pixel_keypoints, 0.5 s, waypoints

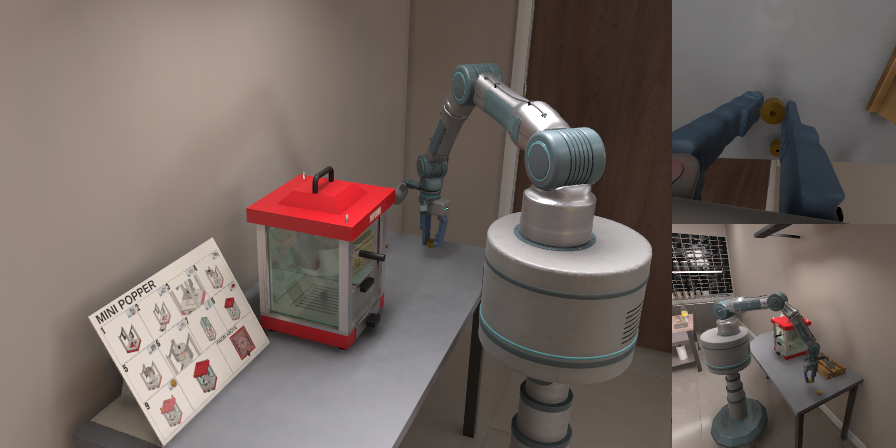R 289 53 2204, 0 92 39, -78 -25 58, 27. Base. Camera 959, 0 -92 -39

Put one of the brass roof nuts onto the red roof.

R588447457589503463583503452 B500500500
